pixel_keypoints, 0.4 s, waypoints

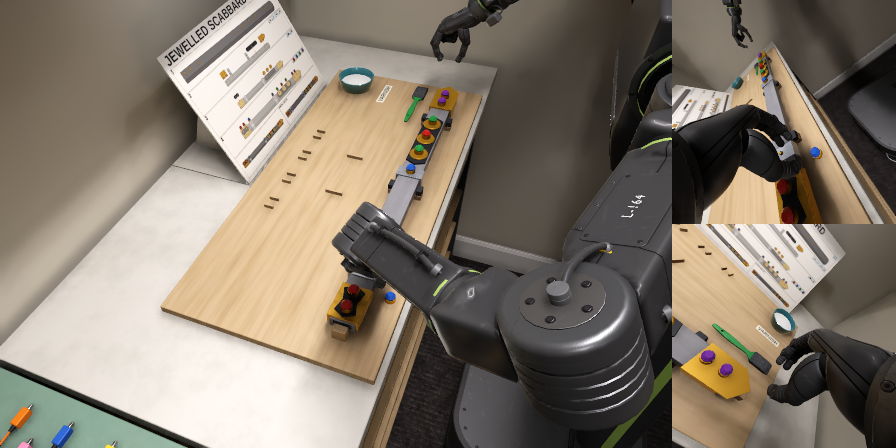R 262 -386 1234, 3 70 72, -93 -24 27, 28, tips 12 19 104, 20 59 105, 6 60 105, -9 34 55, -18 33 50. L 74 75 833, 1 70 72, -23 70 -68, 28, tips 13 -19 104, 20 -59 105, 5 -59 105, -8 -33 55, -18 -33 50. Base. Camera 744, -3 -70 -71

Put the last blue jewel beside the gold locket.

R619173499624253500600246501t500500500i500500500m500501500r500500500l501500499 L558501523547593526562566515t500500500i500500500m500501500r500500500l500500500 B500500500
